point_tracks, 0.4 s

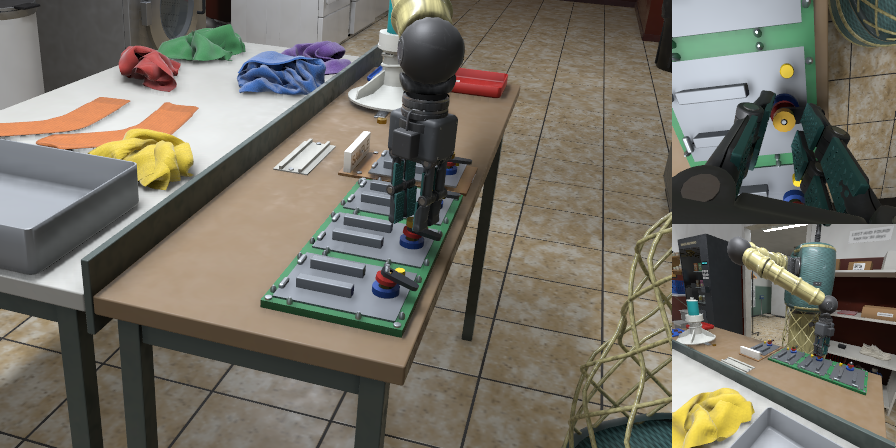R 113 -19 1112, -5 90 43, 75 31 -58, 29. Camera 515, 5 -90 -42
0: (421.6, 130.5, 1.061)
1: (400.0, 205.0, 1.126)
2: (427.8, 215.4, 1.098)

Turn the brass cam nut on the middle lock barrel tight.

0: (421.5, 130.5, 1.062)
1: (397.8, 206.3, 1.122)
2: (429.7, 213.9, 1.104)
